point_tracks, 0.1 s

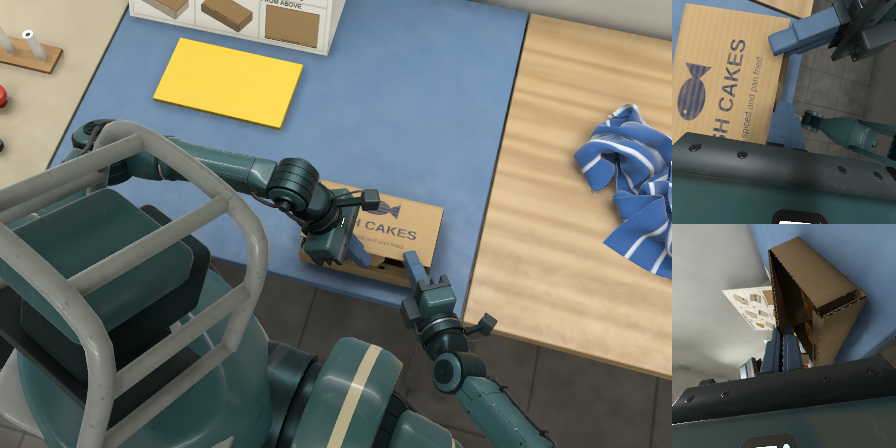R 121 60 1174, -27 -75 60, -5 63 77, 2. L 42 56 1173, 49 54 69, -27 84 -47, 0. Base. Camera 1184, -3 -40 -91
0: (436.2, 321.7, 1.102)
1: (410.7, 255.8, 1.166)
2: (408.9, 263.8, 1.183)
10: (323.7, 217.3, 1.091)
11: (359.3, 263.1, 1.169)
12: (362.4, 252.4, 1.178)
base: (0.000, 0.000, 0.000)

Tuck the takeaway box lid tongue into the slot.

0: (434.8, 328.3, 1.112)
1: (409.1, 261.6, 1.172)
2: (407.6, 268.5, 1.189)
10: (323.3, 220.0, 1.097)
11: (359.0, 265.0, 1.175)
12: (362.0, 254.1, 1.185)
